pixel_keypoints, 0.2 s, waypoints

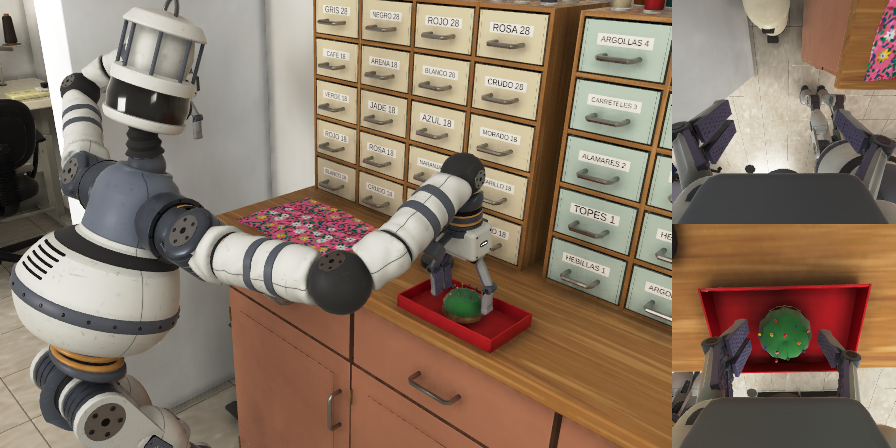R 221 123 1121, 10 87 48, 66 31 -69, 86. L -373 -222 1587, 0 92 40, 68 29 -67, 120. Camera 1462, 0 -92 -40

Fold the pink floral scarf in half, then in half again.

R615475504593550503641581503 L343290500
